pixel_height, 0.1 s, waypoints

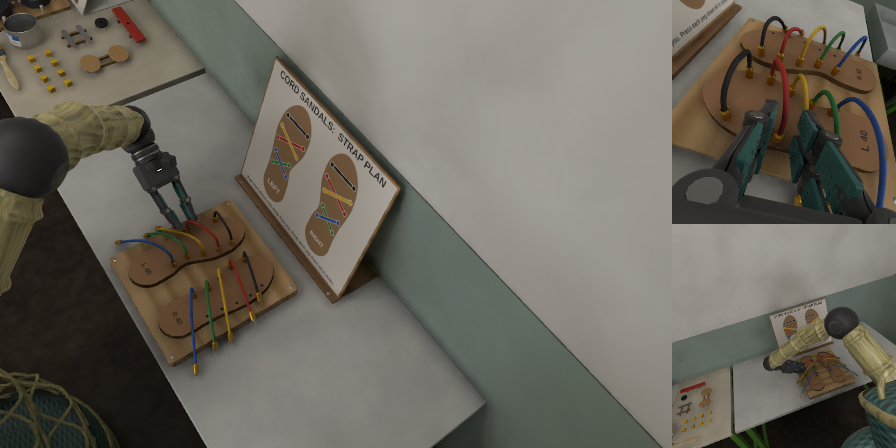R -257 1127 773, 49 63 -59, -77 1 -63, 24. Base. Camera 1206, 7 82 57, 100 -8 0

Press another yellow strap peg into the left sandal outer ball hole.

R162194115500500500500 B500500500
